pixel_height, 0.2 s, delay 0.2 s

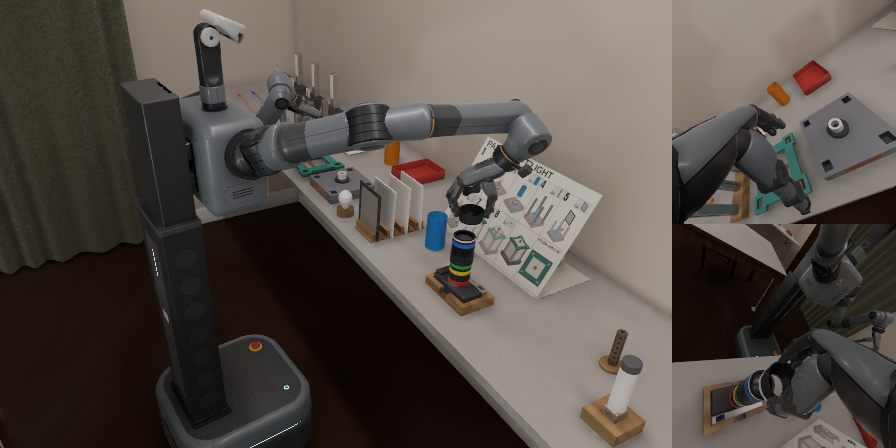R 317 657 1170, 2 100 3, -96 1 28, 50, tips 16 12 124, 26 78 125, 6 79 125, -13 42 56. L -85 732 1812, 0 100 0, -84 0 -54, 96, tips 17 13 122, 29 -106 123, 6 -107 125, -18 -107 121. Base. Camera 902, 0 51 86, 100 0 0

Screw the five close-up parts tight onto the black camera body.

R466211243499479500486t501521497i499490499m500489498r500500500 L311137169 B500500500
